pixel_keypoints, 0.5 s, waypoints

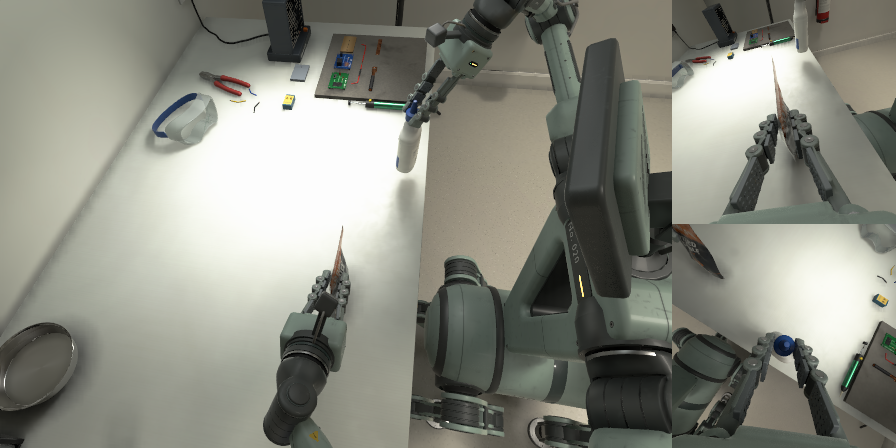R 155 -219 726, -44 56 70, -19 -82 53, 29. L -3 100 636, 20 -46 87, 98 14 -15, 19. Camera 705, -5 -53 -84

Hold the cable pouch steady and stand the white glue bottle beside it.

R601268475565359480559337476 L481662499507589501487585499
